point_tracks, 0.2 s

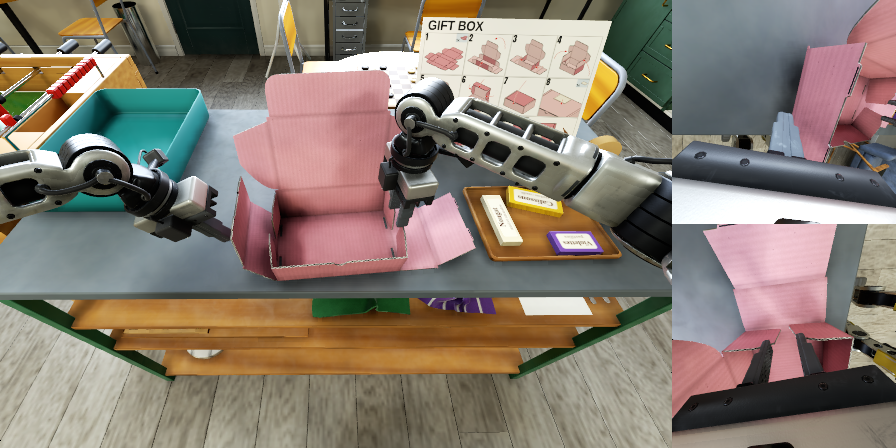R 117 -23 557, 0 62 78, 20 77 -61, 34. L -197 17 521, 42 42 81, 90 -31 -30, 0. Base. Head 0 52. Camera 1346, 0 -62 -78
0: (410.1, 160.2, 0.463)
1: (393.0, 200.4, 0.573)
2: (402.5, 221.9, 0.540)
10: (161.8, 200.0, 0.424)
11: (227.1, 231.1, 0.518)
12: (218.1, 234.5, 0.524)
base: (0.000, 0.000, 0.000)
head: (0.000, 0.901)

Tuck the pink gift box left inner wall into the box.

0: (408.4, 167.2, 0.475)
1: (392.5, 206.9, 0.583)
2: (400.9, 225.3, 0.554)
10: (162.3, 199.6, 0.425)
11: (227.3, 230.8, 0.519)
12: (218.3, 234.2, 0.525)
